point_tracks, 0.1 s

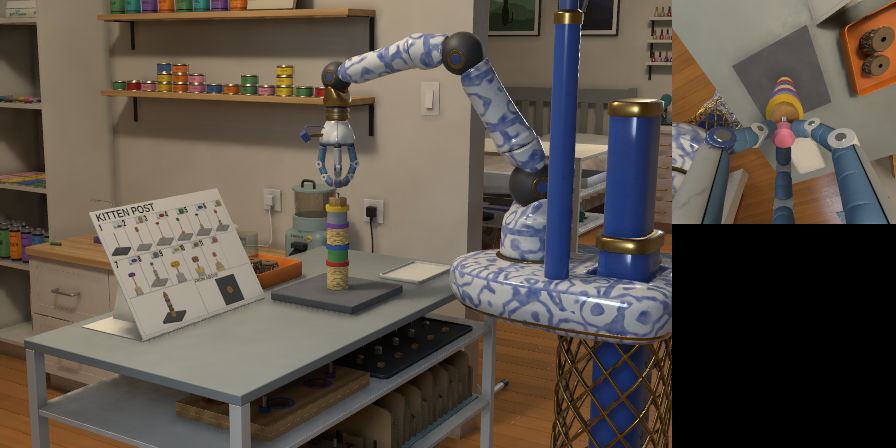R 4 -105 2282, 1 98 18, -2 -18 98, 19, tips 0 -18 146, 15 8 146, -16 9 146. Base. Camera 620, 0 -98 -19
0: (336.2, 130.9, 2.259)
1: (336.8, 181.3, 2.262)
2: (336.4, 179.0, 2.301)
3: (0.000, -0.018, 0.146)
4: (0.015, 0.008, 0.146)
5: (-0.016, 0.009, 0.146)
base: (0.000, 0.000, 0.000)

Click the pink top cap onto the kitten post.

0: (336.3, 134.2, 2.261)
1: (336.3, 184.0, 2.271)
2: (336.2, 182.6, 2.295)
3: (0.000, 0.003, 0.135)
4: (-0.010, -0.005, 0.129)
5: (0.010, -0.006, 0.129)
